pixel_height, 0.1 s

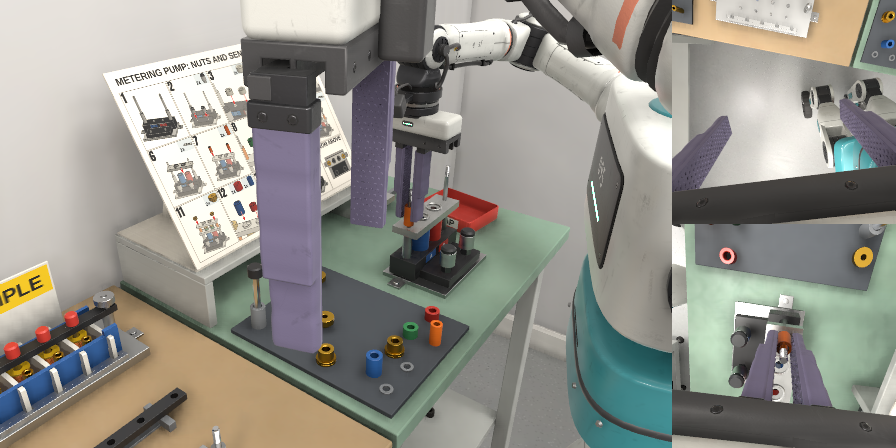R 120 421 840, 0 100 0, -80 0 60, 16. L 2 184 303, 0 100 0, 31 0 95, 128. Base. Camera 549, 0 47 88, 100 0 0

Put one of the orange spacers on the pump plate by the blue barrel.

R408212124500500500485 L338256366 B500500500
